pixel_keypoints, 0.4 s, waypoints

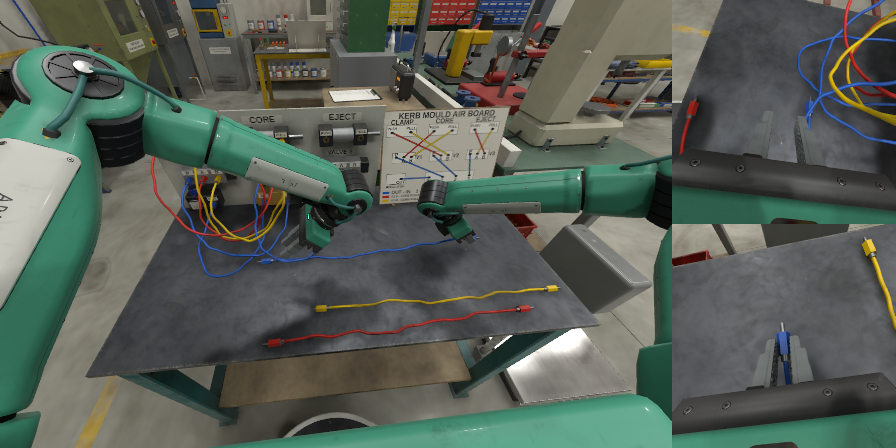R 383 36 698, 70 47 54, 10 69 -72, 15. L -115 55 565, -70 56 45, -10 -69 71, 26. Base. Head -6 44. Camera 1365, 0 -72 -70

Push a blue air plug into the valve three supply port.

R669477507681503499685511514 L524487657490516639491534647 B500500500
